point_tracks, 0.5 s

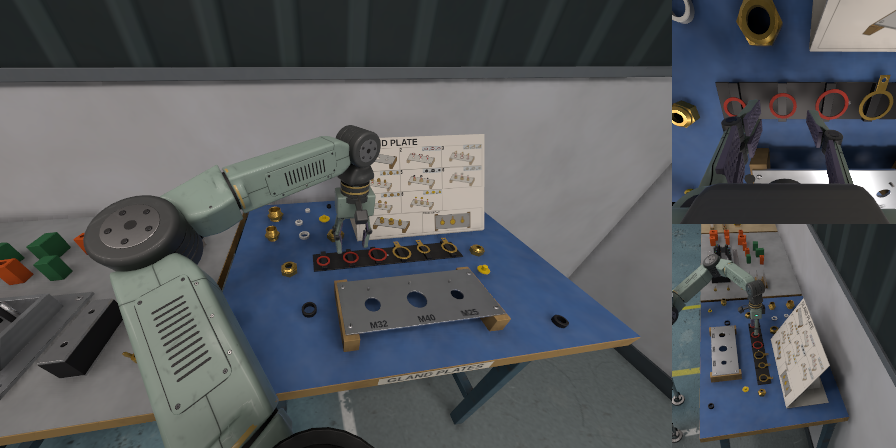R 42 47 582, 0 81 59, 99 -8 10, 57. Base. Camera 1324, 0 -81 -58
0: (353.1, 200.9, 0.512)
1: (336.4, 242.3, 0.578)
2: (365.5, 239.7, 0.586)
base: (0.000, 0.000, 0.000)

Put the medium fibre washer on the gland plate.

0: (351.5, 214.6, 0.532)
1: (335.6, 253.2, 0.598)
2: (363.8, 250.5, 0.606)
